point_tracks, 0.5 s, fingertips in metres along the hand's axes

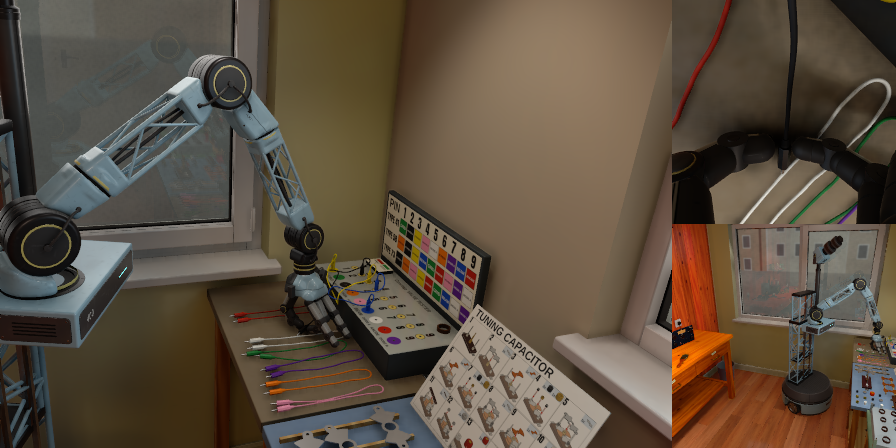R -85 296 1654, 0 96 29, 82 17 -55, 15, tips 0 -21 157, 30 120 161, 0 18 159, -30 121 160. Base. Camera 1631, 8 -93 -35
0: (303.9, 289.1, 1.619)
1: (299.7, 327.0, 1.664)
2: (309.6, 330.3, 1.644)
3 thumb: (0.000, -0.021, 0.157)
4 index: (0.030, 0.120, 0.161)
5 middle: (0.000, 0.018, 0.159)
6 ring: (-0.030, 0.121, 0.160)
base: (0.000, 0.000, 0.000)

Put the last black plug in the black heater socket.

0: (303.8, 290.0, 1.619)
1: (301.7, 328.6, 1.659)
2: (307.4, 330.5, 1.648)
3 thumb: (0.000, -0.007, 0.151)
4 index: (0.030, 0.112, 0.166)
5 middle: (0.000, -0.002, 0.149)
6 ring: (-0.030, 0.112, 0.167)
